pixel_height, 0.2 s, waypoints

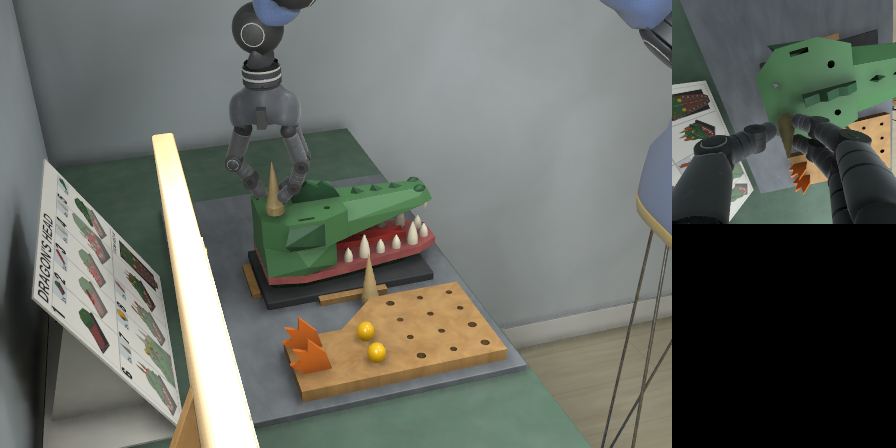R -125 598 1195, 1 100 0, 100 -1 -5, 18, tips 0 -21 176, 15 19 178, -15 21 178. Base. Camera 809, -2 49 87, 100 3 0

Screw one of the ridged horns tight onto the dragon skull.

R270186212500446500501t500500500i500501500m500500500 B500500500
